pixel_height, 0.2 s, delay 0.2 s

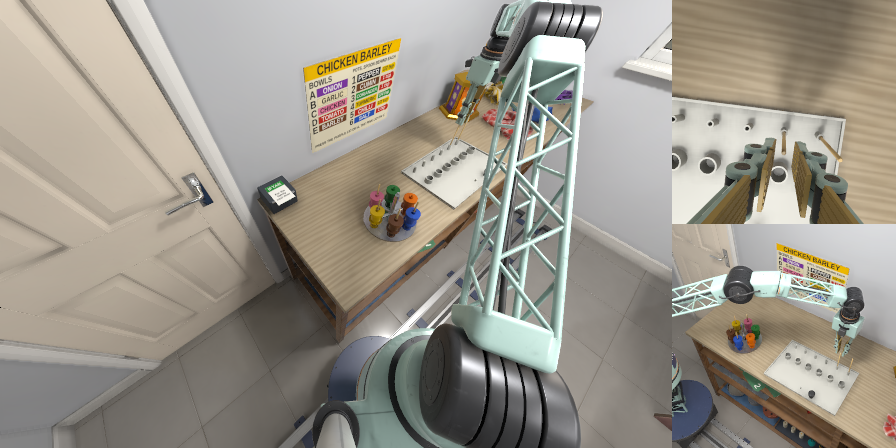R 587 560 999, 0 100 0, 78 0 62, 22. Base. Camera 736, 0 81 58, 100 0 0

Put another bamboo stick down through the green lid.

R460122150500500500500 B500500500
